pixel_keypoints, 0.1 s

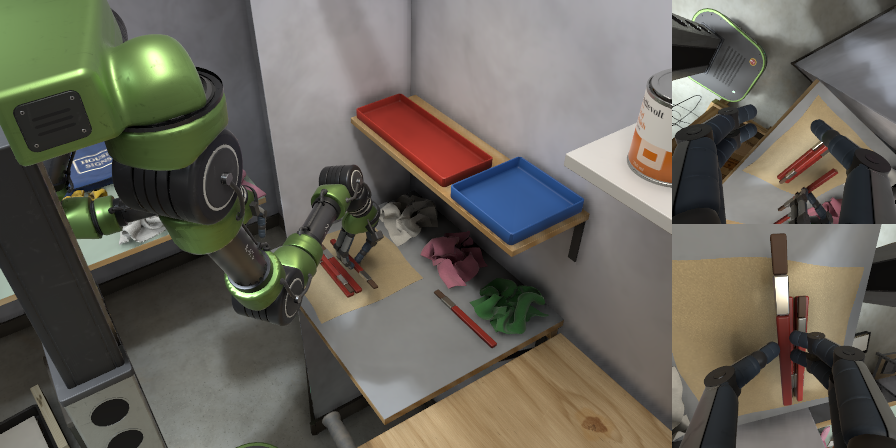R 42 82 1509, -12 83 55, -83 22 -51, 10, tips 0 -13 145, 12 14 146, -12 13 147. L -195 46 1516, 14 74 66, 43 -65 63, 59, tips 0 39 145, 12 -38 147, -12 -38 147. Base. Camera 1997, -7 -76 -64

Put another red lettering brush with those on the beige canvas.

R512480520507542517501545520t500508497i500494498m500493497 L405470500427510501408546499t500500500i500500500m500500500 B500500500
